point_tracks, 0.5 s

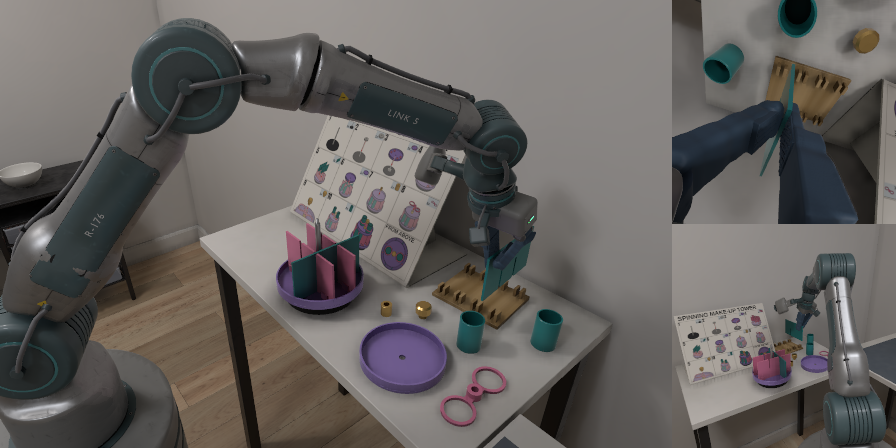R 265 59 775, 26 70 67, -69 -35 63, 3. Base. Camera 1370, -2 -87 -49
0: (491.8, 206.5, 0.695)
1: (500.6, 261.2, 0.768)
2: (488.1, 255.7, 0.782)
base: (0.000, 0.000, 0.000)

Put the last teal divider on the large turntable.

0: (420.7, 171.9, 0.699)
1: (436.2, 229.6, 0.772)
2: (426.7, 225.2, 0.785)
